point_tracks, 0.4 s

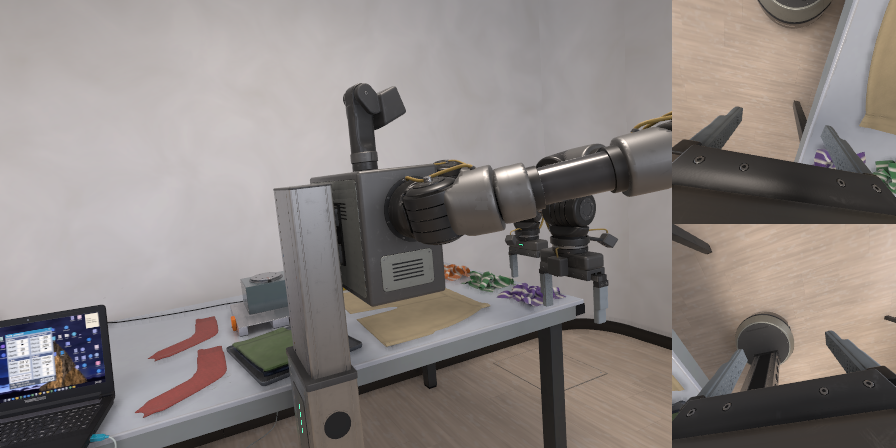R 491 174 813, 11 99 12, 32 8 -94, 110. L 598 165 1209, 11 99 12, -32 -8 94, 110. Base. Camera 545, -11 -99 -12
0: (568.9, 250.3, 0.799)
1: (545.4, 298.8, 0.875)
2: (601.3, 316.3, 0.752)
10: (526.5, 238.1, 1.195)
11: (512.7, 272.2, 1.270)
12: (546.0, 280.8, 1.147)
base: (0.000, 0.000, 0.000)

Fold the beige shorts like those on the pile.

0: (568.7, 250.3, 0.799)
1: (545.2, 298.7, 0.874)
2: (601.2, 316.2, 0.752)
10: (526.3, 238.0, 1.194)
11: (512.5, 272.1, 1.270)
12: (545.8, 280.7, 1.147)
base: (0.113, 0.000, 0.000)
